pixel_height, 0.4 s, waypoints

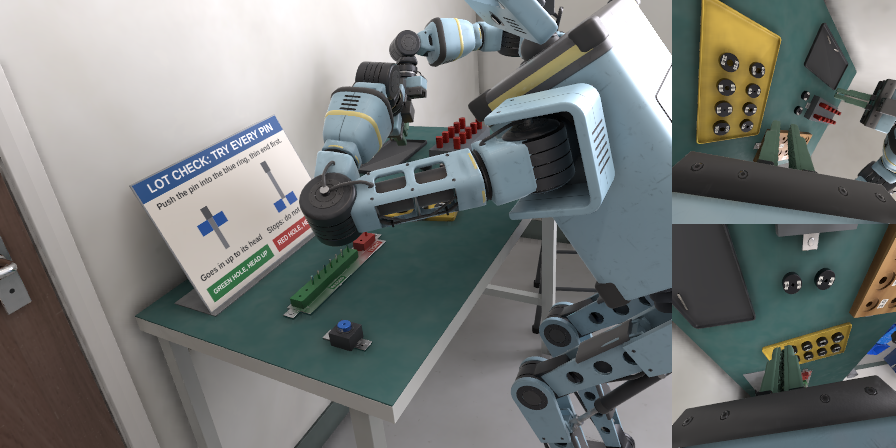R 110 440 1431, -16 88 -45, 91 -5 -42, 3. L 87 399 1215, 21 77 60, 25 -63 73, 12. Base. Camera 575, -7 44 90, 99 16 0

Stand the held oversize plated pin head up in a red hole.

R407129158473491515497 L401136176 B500500500
